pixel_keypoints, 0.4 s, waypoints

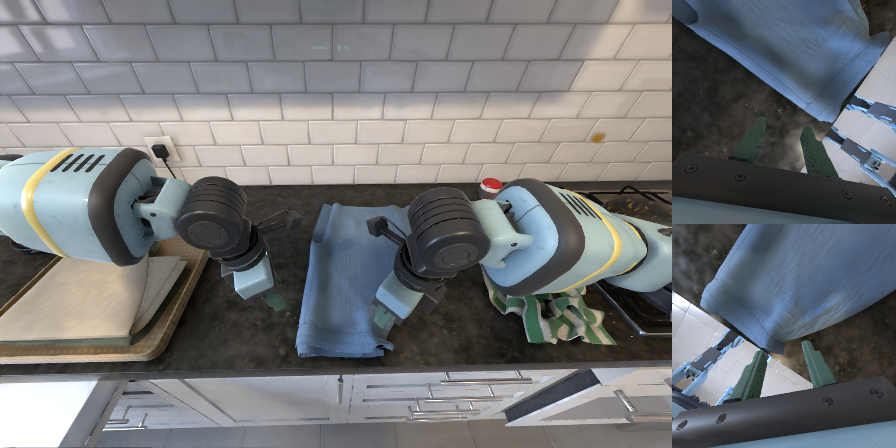R 94 145 423, -12 67 74, 65 -50 56, 47. L -111 125 457, 19 66 72, 35 64 -68, 45. Base. Head 0 42. Camera 1411, 0 -74 -67

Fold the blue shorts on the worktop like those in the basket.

R567596532539675506544621526 L428584475455662471456610477 B500500500
